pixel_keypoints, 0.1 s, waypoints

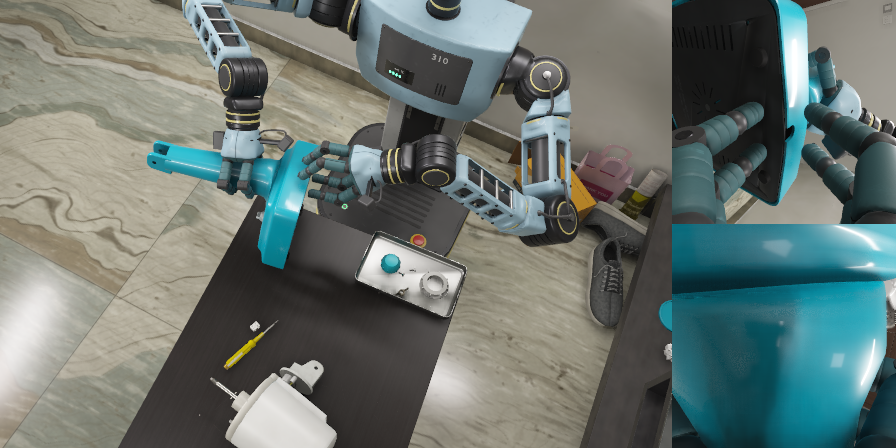R -171 -44 1161, -5 94 33, -16 32 -94, 18, tips 19 -19 110, 19 16 108, -19 10 106, -19 -9 106. L -41 -84 1117, -93 9 36, -33 -64 -69, 29, tips 19 22 131, 19 -23 131, -19 -22 131, -19 22 131. Camera 1157, 5 -47 -88

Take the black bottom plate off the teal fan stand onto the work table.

R409359488405453484402459496t500508496i500484484m500488488r500513487 L540416500472414502481440498t500500500i500501500m500500500r500500500
